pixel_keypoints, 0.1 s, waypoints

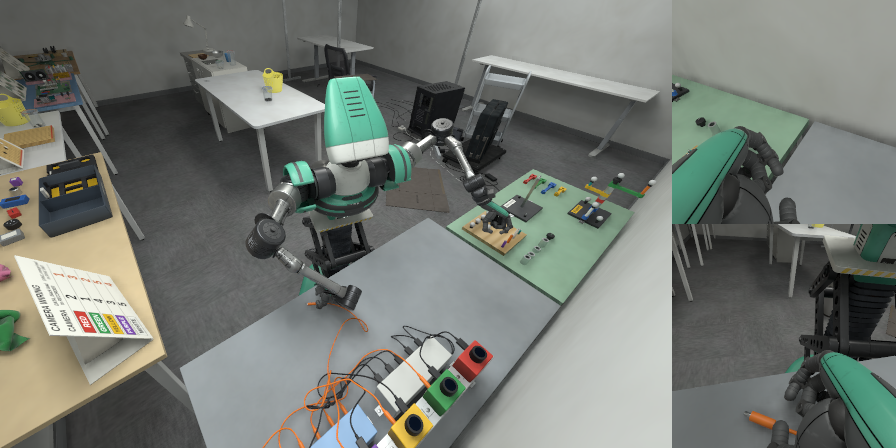R -75 290 1076, -52 66 54, -10 -67 73, 12, tips 17 28 106, 18 66 107, 6 43 75, -10 40 66, -21 39 60. L 625 42 1099, -4 97 23, -100 -4 2, 14, tips 17 -27 107, 17 -68 108, 6 -43 74, -10 -40 66, -21 -39 59. Base. Camera 1748, 2 -74 -68

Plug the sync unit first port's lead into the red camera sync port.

R494586500479619497478605505i500500500m501500499r500500500l500500500 L662469500651514500662515500t499500499i500500500m500499499r500500500l500500500 B500500500
